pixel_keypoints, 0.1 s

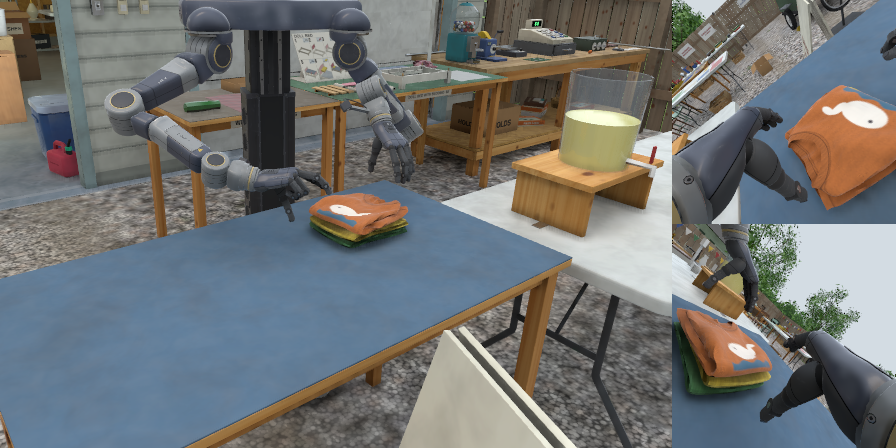R -67 -50 1416, 65 72 25, 76 -58 -29, 96, tips 17 -12 123, 24 106 124, 6 107 125, -10 40 67, -22 39 61. L 131 -134 1555, -7 95 30, -55 -29 78, 96, tips 15 16 121, 21 -108 122, 4 -110 124, -12 -110 120, -28 -107 100. Base. Camera 639, 3 -91 -41

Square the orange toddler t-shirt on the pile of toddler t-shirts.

R439414500455489500491447501t499504501i500496501m500496500r500500499l500500499 L552357500t500500500i500500500m500500500r500500500 B500500500
